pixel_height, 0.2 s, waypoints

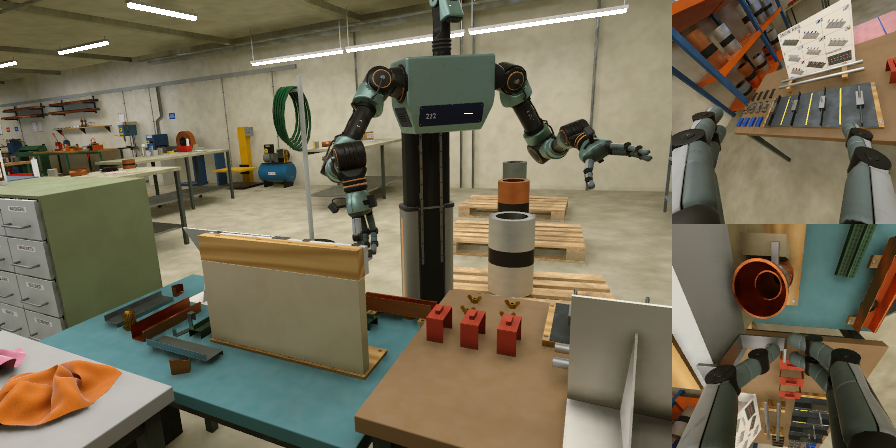R 56 325 1076, 12 98 -16, 40 9 91, 9, tips 0 -13 145, 12 13 147, -12 13 147. L 751 187 1221, 4 39 -92, -84 52 18, 126, tips 0 75 145, 12 -74 147, -12 -74 147. Base. Camera 614, -1 23 97, 100 6 0

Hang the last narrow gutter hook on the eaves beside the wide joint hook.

R366249288500500500509t500496500i500505499m500506499 L616169426500500500500 B500500500
